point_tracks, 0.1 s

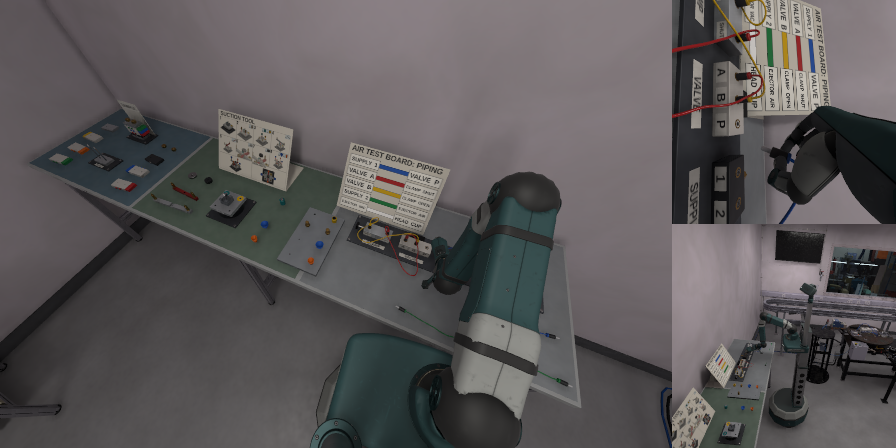R 408 96 929, 60 14 79, -23 -92 33, 2, tips 19 34 106, 18 56 108, 7 45 63. Base. Head 18 55. Camera 1799, 0 -58 -82
0: (435.1, 246.9, 0.835)
1: (445.5, 251.6, 0.926)
2: (443.3, 246.1, 0.933)
3: (0.019, 0.034, 0.106)
4: (0.018, 0.056, 0.108)
5: (0.007, 0.045, 0.063)
base: (0.000, 0.000, 0.000)
head: (0.313, 0.958)

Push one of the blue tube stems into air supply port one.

0: (435.8, 244.8, 0.853)
1: (449.7, 247.5, 0.936)
2: (447.1, 242.7, 0.943)
3: (0.019, 0.043, 0.100)
4: (0.020, 0.047, 0.103)
5: (0.007, 0.045, 0.062)
